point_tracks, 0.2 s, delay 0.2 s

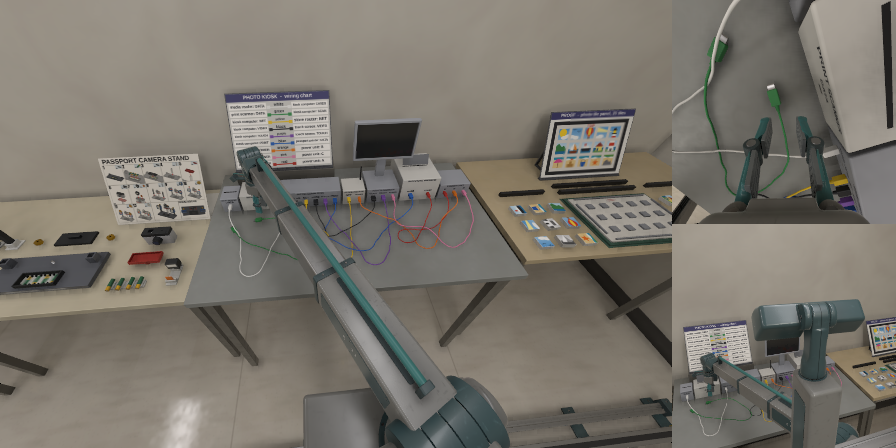R -304 -72 1065, -4 67 74, 27 -71 66, 31. Base. Camera 1659, 0 -68 -73
0: (254.8, 182.1, 0.976)
1: (257.5, 209.5, 1.048)
2: (263.2, 201.2, 1.082)
base: (0.000, 0.000, 0.000)

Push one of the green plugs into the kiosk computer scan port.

0: (249.1, 183.5, 0.973)
1: (253.8, 211.3, 1.044)
2: (256.4, 202.6, 1.078)
